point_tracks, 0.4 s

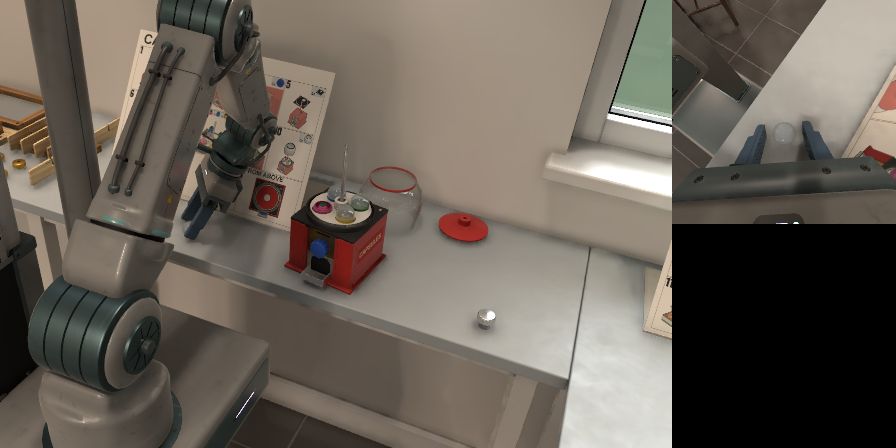R -265 -1 1225, -54 76 35, -27 -55 79, 48. Base. Camera 718, 7 -83 -56
0: (221.3, 170.2, 1.183)
1: (191.4, 232.9, 1.198)
2: (187.6, 212.2, 1.251)
base: (0.000, 0.000, 0.000)

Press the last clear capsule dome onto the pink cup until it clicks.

0: (221.4, 170.2, 1.183)
1: (190.4, 226.7, 1.213)
2: (188.8, 218.1, 1.236)
